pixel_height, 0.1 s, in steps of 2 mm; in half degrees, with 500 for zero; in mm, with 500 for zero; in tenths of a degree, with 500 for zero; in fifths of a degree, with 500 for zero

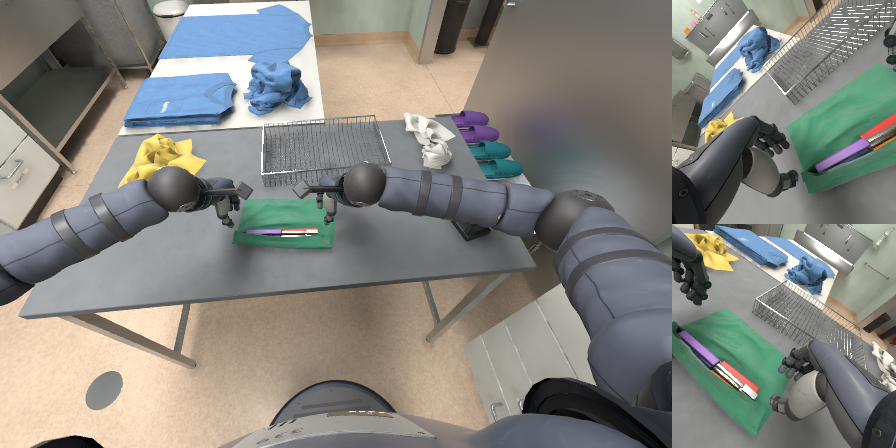R -27 534 419, -19 98 -5, -23 0 97, 34, tips 15 23 124, 21 71 125, 4 71 126, -13 72 122, -28 73 109. L -247 533 411, 0 100 -2, 3 -2 -100, 34, tips 15 -22 124, 21 -72 125, 4 -71 125, -12 -72 122, -28 -74 110. Base. Head -6 54. Camera 1437, 0 81 58, 100 0 0

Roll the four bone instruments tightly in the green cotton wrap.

R324210452501496498501t500499500i500500500m500499500r500500500l500500500 L231212452501506500501t500500500i500500500m500500499r500500500l500500500 B500500500 E499500
